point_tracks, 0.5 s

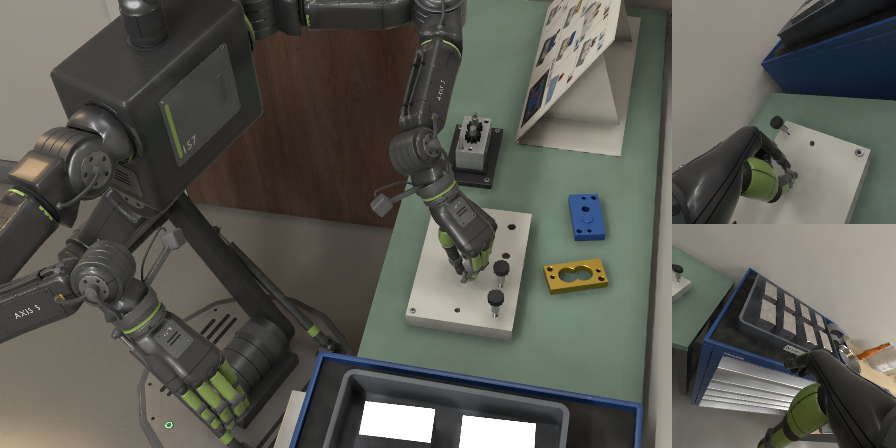R -172 218 1306, 10 66 75, 82 37 -44, 96, tips 15 -12 123, 21 106 124, 4 106 125, -13 107 122, -28 104 102. L 209 76 1586, 12 67 73, -70 -46 54, 0, tips 15 -39 124, 17 -57 125, 7 -44 68, -10 -40 60, -21 -40 54. Base. Camera 1302, -10 -66 -74
0: (187.6, 335.0, 1.216)
1: (173.9, 367.6, 1.331)
2: (240.1, 406.4, 1.280)
3: (0.015, -0.012, 0.123)
4: (0.021, 0.106, 0.124)
5: (0.004, 0.106, 0.125)
6: (-0.013, 0.107, 0.122)
7: (-0.028, 0.104, 0.102)
10: (461.7, 219.8, 1.499)
11: (459.0, 266.9, 1.592)
12: (468.5, 272.9, 1.581)
13: (0.015, -0.039, 0.124)
14: (0.017, -0.057, 0.125)
15: (0.007, -0.044, 0.068)
16: (-0.010, -0.040, 0.060)
17: (-0.021, -0.040, 0.054)
base: (0.000, 0.000, 0.000)

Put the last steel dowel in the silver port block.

0: (187.6, 335.0, 1.216)
1: (173.9, 367.7, 1.331)
2: (240.1, 406.5, 1.280)
10: (461.7, 205.9, 1.478)
11: (458.9, 254.5, 1.571)
12: (468.5, 260.5, 1.560)
13: (0.016, -0.048, 0.120)
14: (0.018, -0.048, 0.121)
15: (0.007, -0.044, 0.064)
16: (-0.010, -0.041, 0.057)
17: (-0.021, -0.041, 0.052)
